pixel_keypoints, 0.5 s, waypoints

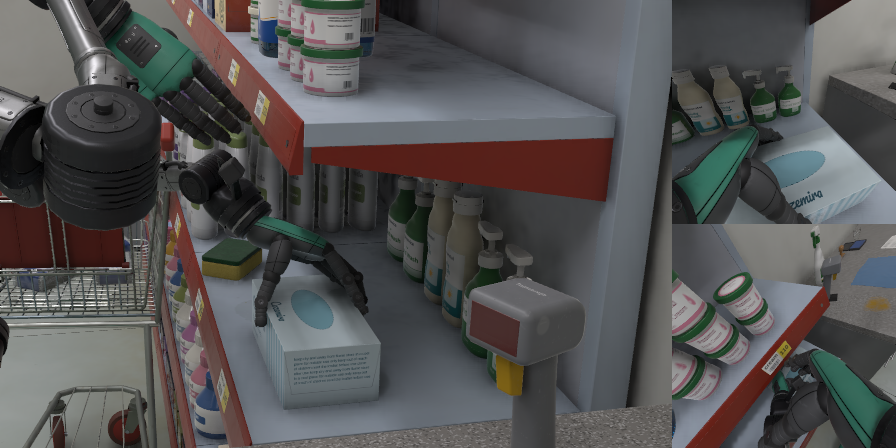R -149 -155 1158, 39 33 86, 64 57 -51, 96, tips 15 -12 123, 21 106 124, 4 106 125, -13 107 122, -28 104 102. L -28 111 1226, 16 96 -22, -97 11 -20, 96, tips 17 18 120, 21 -108 123, 4 -106 125, -13 -109 120, -28 -117 92. Camera 564, 3 -95 -32

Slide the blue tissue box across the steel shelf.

R318228500 L456509476423659475516642475t498491502i500514504m500506501r500501500l500500500
